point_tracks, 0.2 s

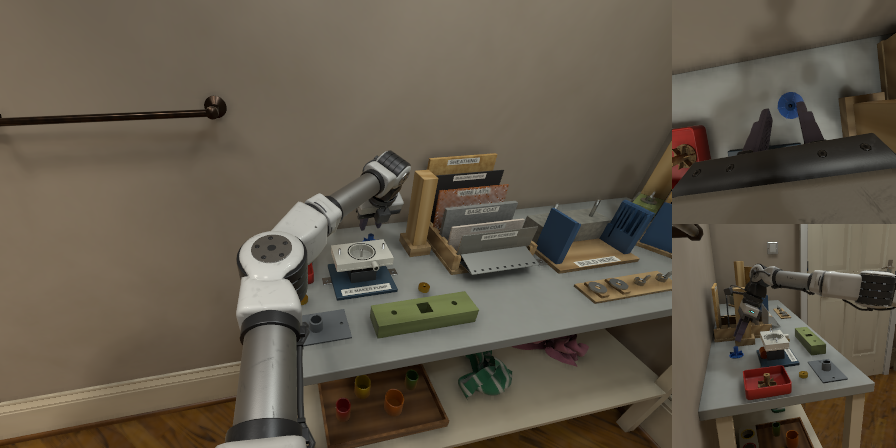R 95 1 855, -11 53 84, 97 -15 21, 35. Camera 1339, 0 -84 -54
0: (379.4, 197.5, 0.754)
1: (360.0, 224.8, 0.849)
2: (378.9, 221.9, 0.861)

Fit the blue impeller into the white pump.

0: (382.0, 196.8, 0.756)
1: (362.4, 224.5, 0.850)
2: (381.2, 221.4, 0.863)
